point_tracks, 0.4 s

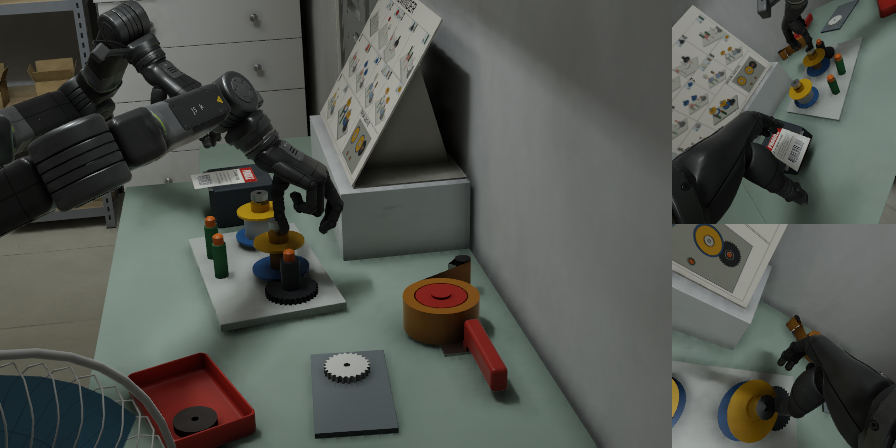R -46 -2 1438, 4 92 39, 99 1 -12, 44, tips 7 15 124, 24 74 125, 6 74 125, -10 40 66, -21 39 60. L -280 -156 1694, 4 92 40, -91 -13 39, 96, tips 15 12 123, 21 -106 124, 4 -106 125, -12 -107 122, -28 -105 102. Base. Camera 1537, -4 -92 -40
0: (300.9, 147.1, 1.391)
1: (284.4, 221.5, 1.442)
2: (326.0, 221.9, 1.434)
3: (0.007, 0.015, 0.124)
4: (0.024, 0.074, 0.125)
5: (0.006, 0.074, 0.125)
6: (-0.010, 0.040, 0.066)
7: (-0.021, 0.039, 0.060)
10: (172.5, 71.3, 1.647)
11: (152.9, 133.5, 1.717)
12: (207.2, 139.8, 1.672)
13: (0.015, 0.012, 0.123)
14: (0.021, -0.106, 0.124)
15: (0.004, -0.106, 0.125)
16: (-0.012, -0.107, 0.122)
17: (-0.028, -0.105, 0.102)
base: (0.000, 0.000, 0.000)

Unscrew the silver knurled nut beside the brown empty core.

0: (287.2, 143.1, 1.412)
1: (274.5, 215.7, 1.466)
2: (309.2, 217.7, 1.453)
3: (0.018, 0.022, 0.124)
4: (0.024, 0.073, 0.125)
10: (172.5, 71.2, 1.648)
11: (152.9, 133.5, 1.719)
12: (207.2, 139.6, 1.673)
13: (0.015, 0.011, 0.123)
14: (0.021, -0.106, 0.125)
17: (-0.028, -0.105, 0.103)
base: (0.000, 0.000, 0.001)
